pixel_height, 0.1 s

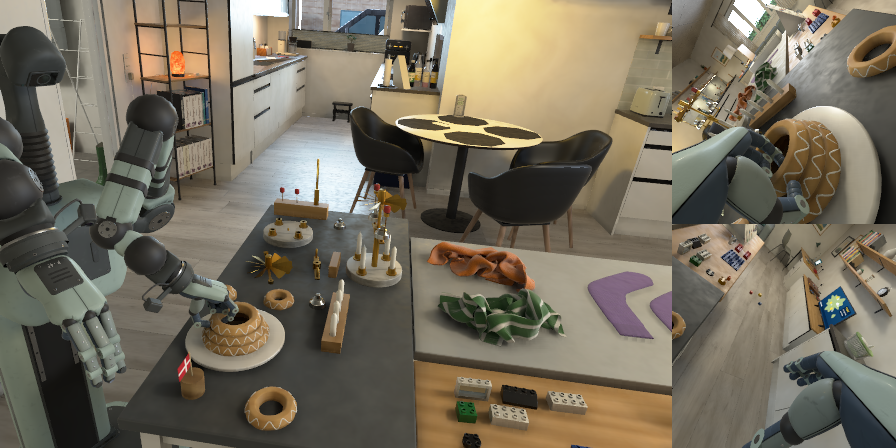R -265 371 425, 0 100 0, 83 0 -56, 81, tips 13 -10 103, 18 89 104, 3 90 105, -11 90 102. L -202 570 743, 10 99 4, -94 11 -32, 11, tips 14 -22 91, 15 -54 93, 5 -38 52, -8 -36 47. Base. Camera 616, 3 41 91, 100 -6 0

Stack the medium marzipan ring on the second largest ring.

R090348245500500500500 L216323047500500500504t499504500i499497500m500500501r500500501
